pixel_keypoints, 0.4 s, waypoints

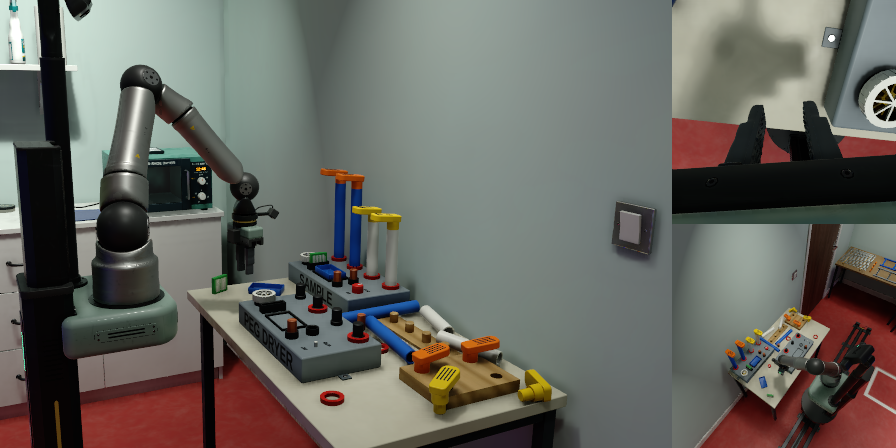R -246 120 1869, -2 98 22, 64 18 -75, 32. Base. Camera 662, 2 -98 -22

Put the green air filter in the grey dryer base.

R385492572377550567394553575
